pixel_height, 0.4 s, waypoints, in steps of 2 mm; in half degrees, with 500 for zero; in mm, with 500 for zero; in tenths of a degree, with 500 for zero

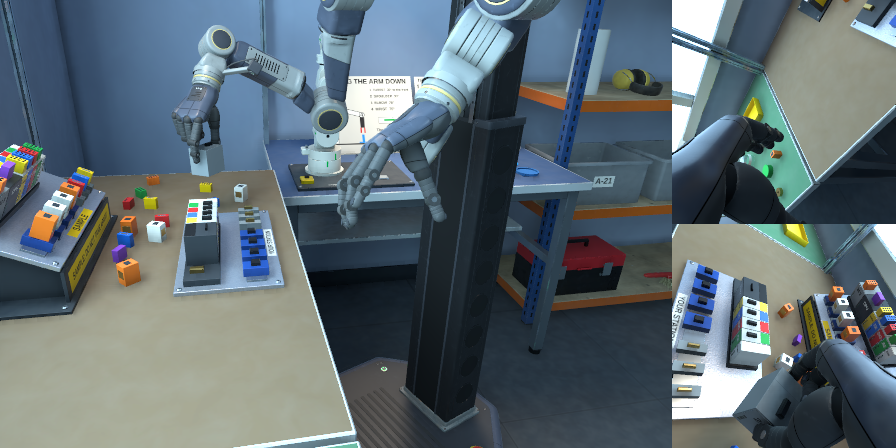R -270 300 1033, 0 100 1, -28 1 -96, 31, tips 23 15 125, 13 76 125, 7 45 63, -10 42 56, -22 42 51. L 79 241 577, 8 92 -38, 98 0 19, 96, tips 15 12 123, 21 -106 124, 4 -106 125, -13 -107 122, -28 -104 102. Base. Camera 1244, 1 40 91, 100 -3 0

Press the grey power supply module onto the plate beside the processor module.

R201163472500533501485t496538489i506465489m500500500r500500500l501499500 L393214502501500500500 B500500500
